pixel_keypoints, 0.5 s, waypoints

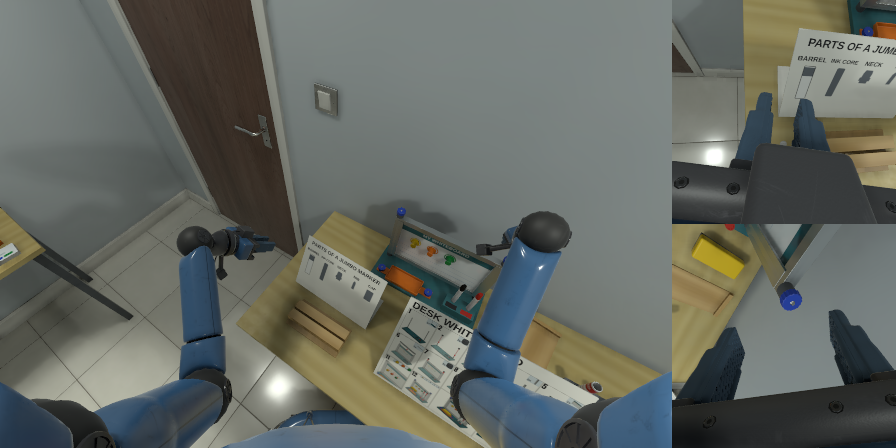R 446 81 708, 35 30 89, -22 -89 39, 75. L -204 58 847, 54 7 84, 71 50 -50, 22. Base. Head 0 52. Camera 957, 0 -62 -78

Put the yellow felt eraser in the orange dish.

R714529521720573500687530519 L397527500434532503427523498 B500500500 E500500
